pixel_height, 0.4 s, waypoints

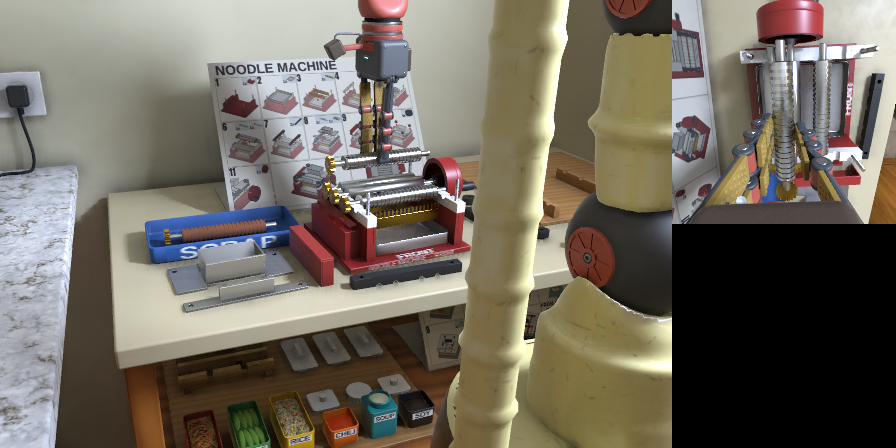R 72 278 1002, 0 100 0, 40 0 -92, 24. Camera 432, 0 38 92, 100 0 0

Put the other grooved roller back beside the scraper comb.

R392146169533500515494
